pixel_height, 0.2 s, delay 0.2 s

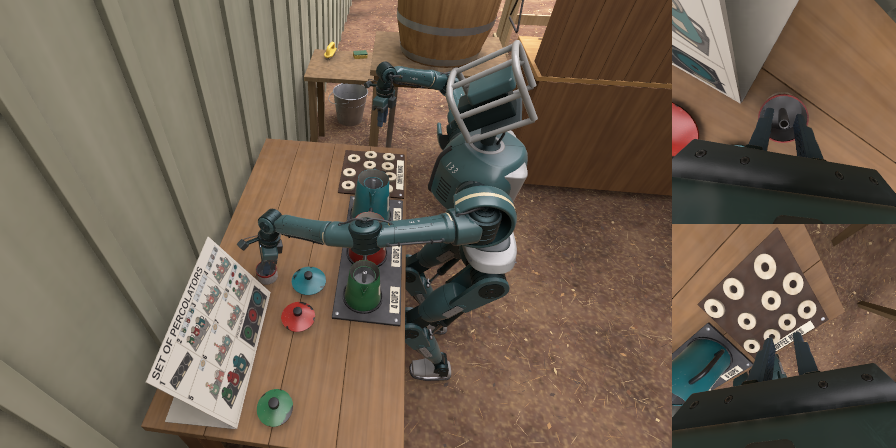R 190 883 1430, 1 100 0, 50 -1 87, 26. L -233 1055 819, -20 98 -5, -25 0 97, 29. Base. Camera 1103, 0 72 69, 100 0 0

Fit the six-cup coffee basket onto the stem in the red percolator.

R381121221 L265267041500500500479 B500500500
